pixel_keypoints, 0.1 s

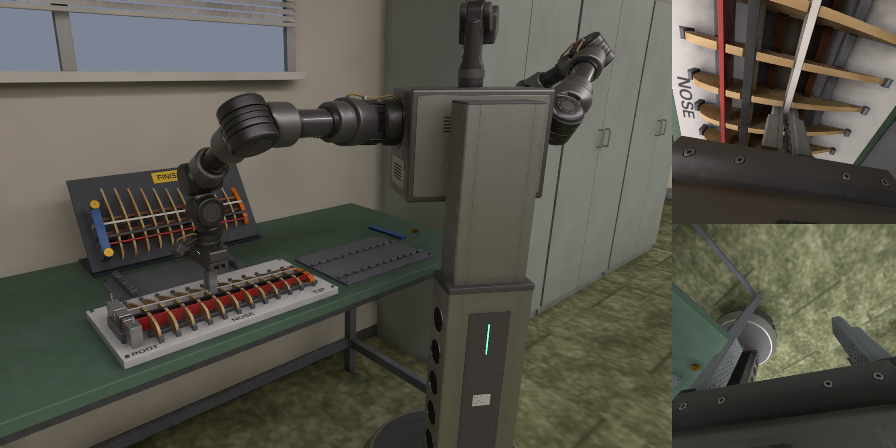R 653 -183 1802, 0 96 29, 96 -8 26, 110. L -306 165 1220, 0 96 29, -64 -23 73, 5. Base. Camera 1383, 0 -96 -29

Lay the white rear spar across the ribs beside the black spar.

R681374500 L372531501372595505379603496 B500500500
